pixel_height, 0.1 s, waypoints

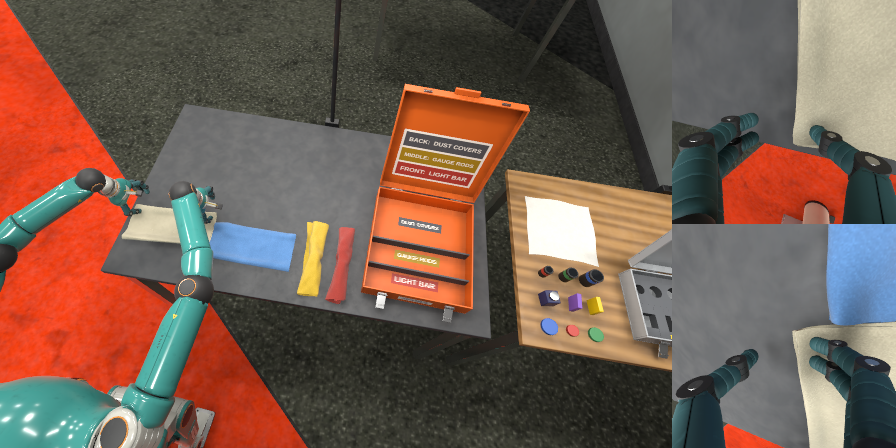R -401 1087 623, 1 94 35, -18 35 -92, 56, tips 0 -37 145, 12 36 146, -12 36 147. L -649 1090 645, 11 95 29, -14 30 -94, 56, tips 0 37 145, 12 -36 147, -12 -36 146. Base. Camera 1124, 4 89 46, 100 -5 0

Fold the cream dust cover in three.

R208205047499500500501t500500500i500500500m500501500 L139198045499500500501t500501500i500499500m500499500 B500500500
